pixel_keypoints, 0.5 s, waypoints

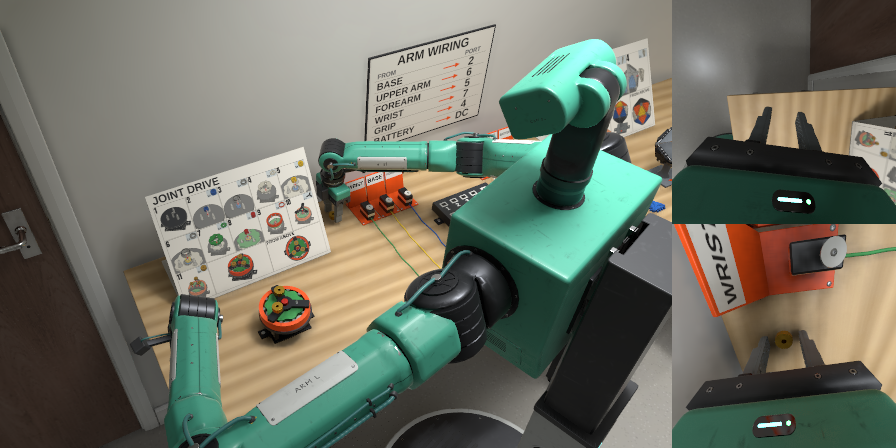R -9 -32 1738, 0 73 69, 53 58 -61, 44. L -323 294 1215, -34 62 70, -28 -78 56, 36. Base. Camera 1996, 1 -72 -69

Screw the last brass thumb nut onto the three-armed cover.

R496434501493479494498485508 L351671500 B500500500
